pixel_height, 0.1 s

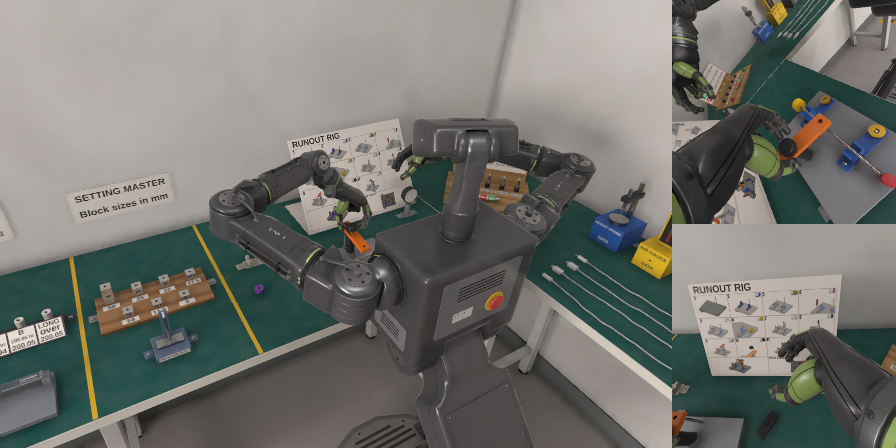R 213 679 1276, -63 76 -15, -24 0 97, 45, tips 15 17 124, 24 76 126, 6 76 126, -10 40 66, -21 39 60. L 62 753 1086, 0 100 -1, -97 0 -23, 39, tips 15 -19 125, 24 -73 125, 6 -73 125, -10 -41 63, -21 -39 57. Base. Camera 882, 1 57 82, 100 -2 0

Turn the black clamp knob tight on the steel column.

R399170203500500500501t500500500i500500500m500500500r500500500l500500500 L351224129500458500500t500499500i500500500m500500500r500500502l500500502 B500500500
